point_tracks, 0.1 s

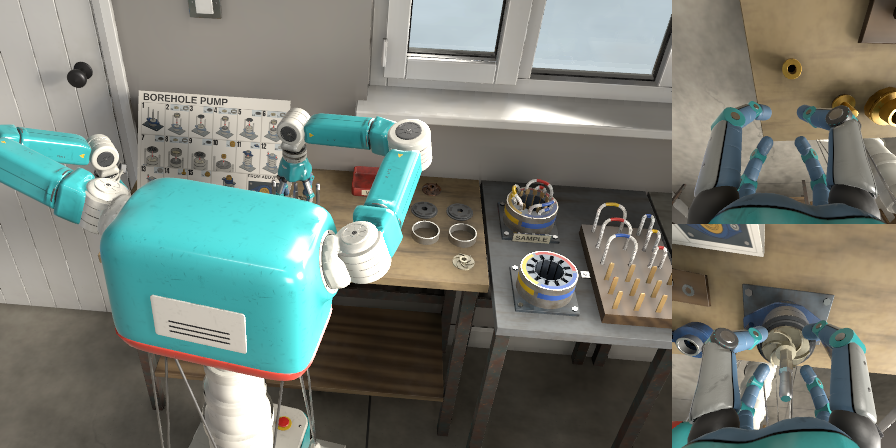R -104 -68 1806, -3 76 65, 72 47 -51, 56, tips 0 -32 123, 35 0 123, 0 37 123, -34 0 123. L -566 -8 1834, -1 77 64, 80 -38 47, 42, tips 0 28 123, 27 0 123, 0 -28 123, -27 0 123. Camera 1247, 2 -76 -65
0: (293.7, 157.9, 1.727)
1: (284.1, 189.8, 1.825)
2: (304.6, 203.1, 1.786)
3: (0.000, -0.032, 0.123)
4: (0.035, 0.000, 0.123)
5: (0.000, 0.037, 0.123)
6: (-0.034, 0.000, 0.123)
10: (107.7, 182.6, 1.757)
11: (127.7, 215.4, 1.849)
12: (105.1, 224.4, 1.820)
13: (0.000, 0.028, 0.123)
14: (0.027, 0.000, 0.123)
15: (0.000, -0.028, 0.123)
16: (-0.027, 0.000, 0.123)

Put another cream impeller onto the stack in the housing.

0: (294.6, 143.0, 1.699)
1: (281.3, 173.9, 1.803)
2: (309.2, 191.7, 1.751)
3: (0.000, -0.049, 0.123)
4: (0.050, 0.000, 0.123)
5: (0.000, 0.053, 0.123)
6: (-0.049, 0.000, 0.123)
10: (107.6, 182.6, 1.757)
11: (127.7, 215.4, 1.849)
12: (105.0, 224.4, 1.819)
13: (0.000, 0.028, 0.122)
14: (0.028, 0.000, 0.123)
16: (-0.028, 0.000, 0.123)
